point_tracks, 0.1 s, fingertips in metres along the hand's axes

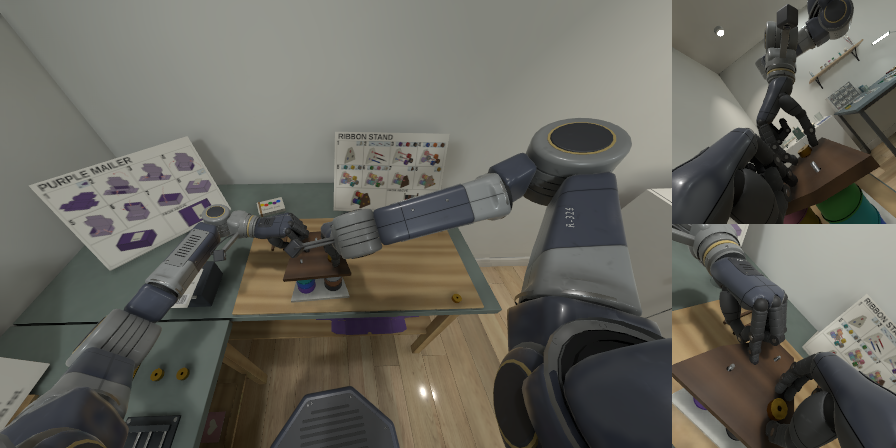R -9 80 576, 1 68 73, -27 -70 66, 32, tips 15 23 125, 24 71 126, 6 70 125, -10 41 63, -22 40 57. L -82 63 607, 71 53 46, -69 43 58, 0, tips 21 -44 80, 22 -47 124, 6 -44 75, -10 -40 66, -23 -38 59. Base. Camera 643, 0 -68 -73
0: (330.3, 222.1, 0.489)
1: (334.2, 262.3, 0.559)
2: (329.0, 246.3, 0.594)
3 thumb: (0.015, 0.023, 0.125)
4 index: (0.024, 0.071, 0.126)
5 middle: (0.006, 0.070, 0.125)
6 ring: (-0.010, 0.041, 0.063)
7 little: (-0.022, 0.040, 0.057)
10: (266.7, 222.9, 0.551)
11: (302.4, 247.6, 0.612)
12: (306.9, 244.8, 0.601)
13 thumb: (0.021, -0.044, 0.080)
14 index: (0.022, -0.047, 0.124)
15 middle: (0.006, -0.044, 0.075)
16 ring: (-0.010, -0.040, 0.066)
17 little: (-0.023, -0.038, 0.059)
base: (0.000, 0.000, 0.000)

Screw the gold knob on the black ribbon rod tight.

0: (330.8, 222.1, 0.488)
1: (337.4, 261.1, 0.561)
2: (325.9, 247.4, 0.590)
4 index: (0.023, 0.071, 0.126)
6 ring: (-0.010, 0.041, 0.065)
7 little: (-0.022, 0.039, 0.059)
10: (268.5, 226.2, 0.557)
11: (303.0, 250.8, 0.619)
12: (307.6, 248.2, 0.608)
14 index: (0.019, -0.035, 0.119)
16 ring: (-0.010, -0.041, 0.066)
